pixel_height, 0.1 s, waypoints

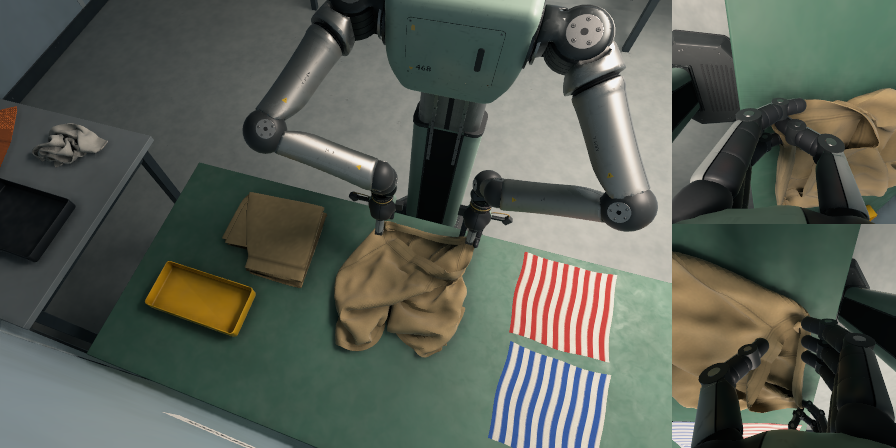R 24 1174 625, -1 100 0, 24 0 97, 37, tips 0 -27 144, 23 28 146, 0 28 146, -23 28 146. L 287 1247 588, -9 97 -24, -33 -25 -91, 0, tips 0 -1 140, 23 14 139, 0 -14 150, -23 -1 142. Base. Camera 1280, -9 88 47, 100 10 0

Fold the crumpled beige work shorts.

R383224101500486500502t500497501i500499501m500500501r500500501 L468239033t500485490i500500501m500526488r500502499 B499500500
